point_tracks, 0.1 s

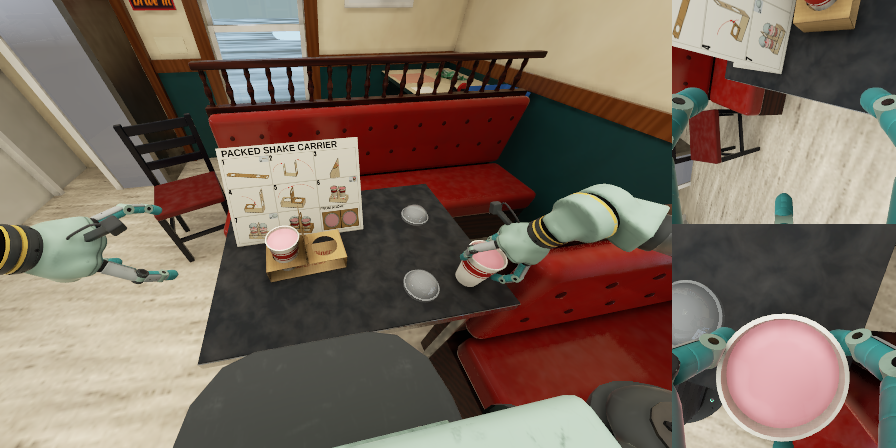R 375 88 570, -17 45 88, 98 13 12, 79, tips 0 -50 146, 39 22 146, -41 23 146. L -362 47 425, 16 10 98, 77 61 -19, 132, tips 0 74 146, 64 -37 147, -64 -37 147. Base. Camera 566, 0 -71 -71
0: (525.7, 239.9, 0.465)
1: (464.8, 255.6, 0.564)
2: (499.8, 259.8, 0.576)
3: (0.000, -0.050, 0.146)
4: (0.039, 0.022, 0.146)
5: (-0.041, 0.023, 0.146)
10: (56.6, 248.4, 0.307)
11: (169.1, 274.3, 0.410)
12: (120.7, 223.3, 0.440)
13: (0.000, 0.074, 0.146)
14: (0.064, -0.037, 0.147)
15: (-0.064, -0.037, 0.147)
base: (0.000, 0.000, 0.000)

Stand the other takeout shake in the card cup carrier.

0: (517.1, 229.1, 0.454)
1: (458.8, 249.3, 0.550)
2: (487.8, 250.5, 0.566)
3: (0.000, -0.039, 0.145)
4: (0.021, 0.012, 0.142)
5: (-0.022, 0.013, 0.142)
10: (56.2, 248.6, 0.307)
11: (168.9, 274.4, 0.410)
12: (120.5, 223.4, 0.440)
